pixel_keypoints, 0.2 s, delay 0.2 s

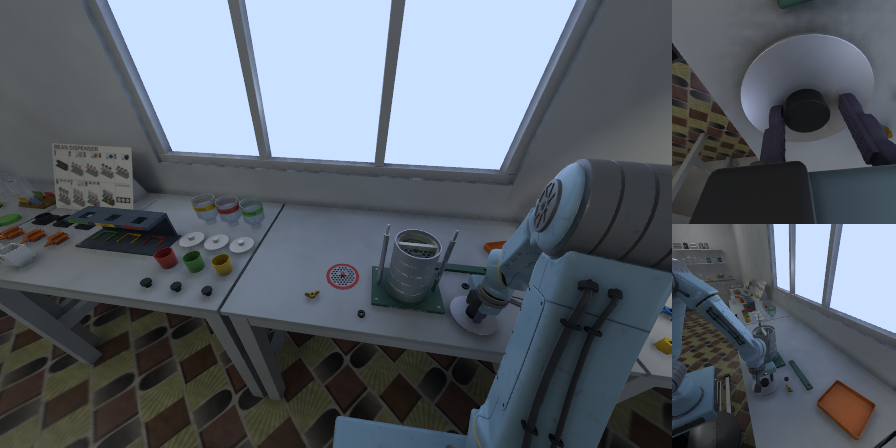R 382 253 618, 0 80 60, 15 -59 79, 50. Camera 601, 0 -80 -60

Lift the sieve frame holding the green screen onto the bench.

R659593484
